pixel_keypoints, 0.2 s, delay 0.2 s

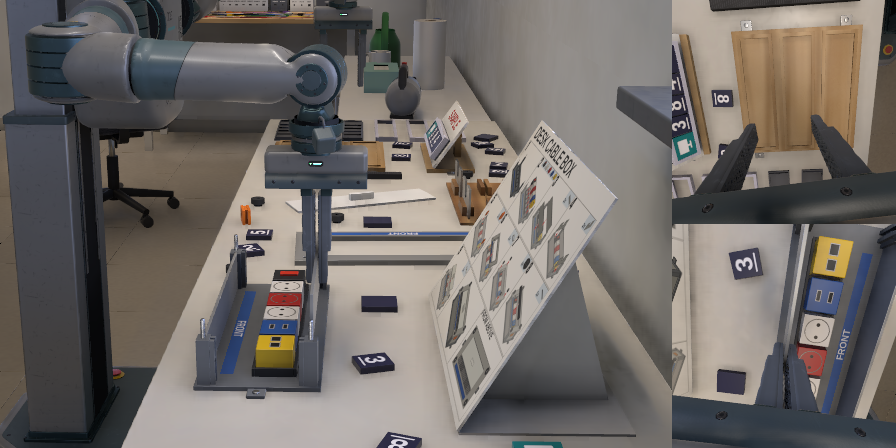R -25 63 1371, 0 96 29, -100 -1 2, 4. L 15 -325 2374, -1 96 28, -100 2 -7, 70. Base. Camera 533, 0 -96 -28

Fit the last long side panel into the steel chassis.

R480442501488574501473574501 L506206500 B500500500
